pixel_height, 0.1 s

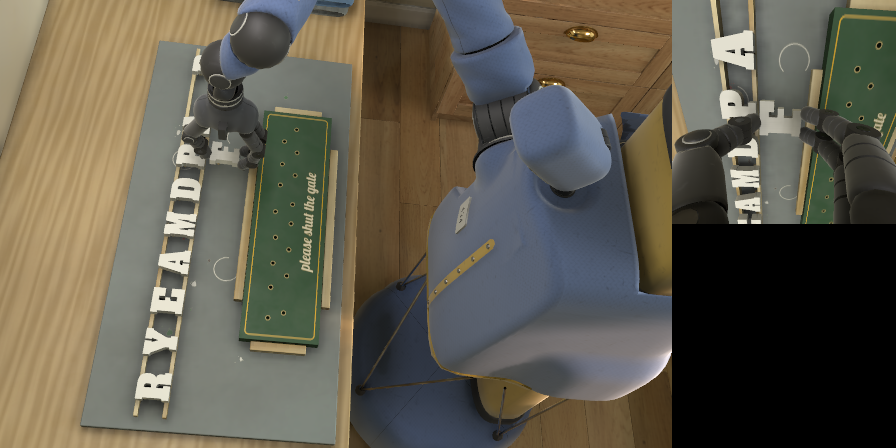R -48 1191 767, 2 100 1, 100 -2 -7, 49, tips 0 -41 176, 15 30 178, -15 31 178. Base. Camera 1268, 12 88 46, 99 -13 0

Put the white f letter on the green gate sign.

R235177075499500499485t500510498i500492498m500492498 B500500500
